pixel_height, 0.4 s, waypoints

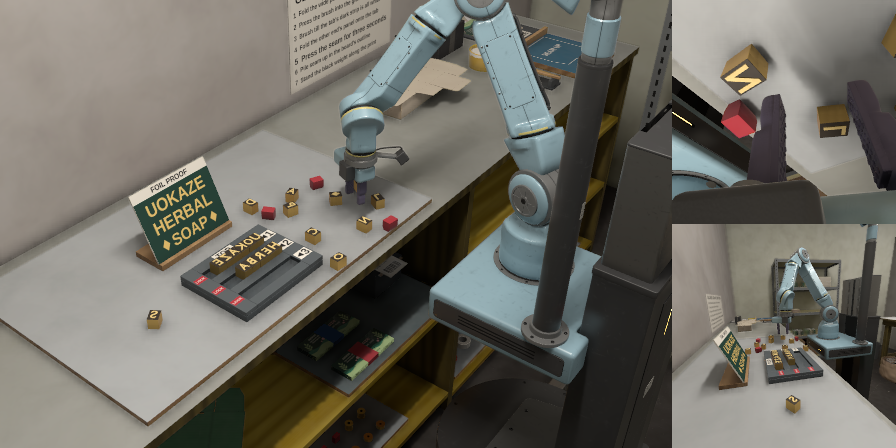R 49 989 1509, -1 100 0, -49 0 87, 37. Camera 1064, 0 57 82, 100 0 0

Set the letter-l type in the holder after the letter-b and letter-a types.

R381190059501510499500
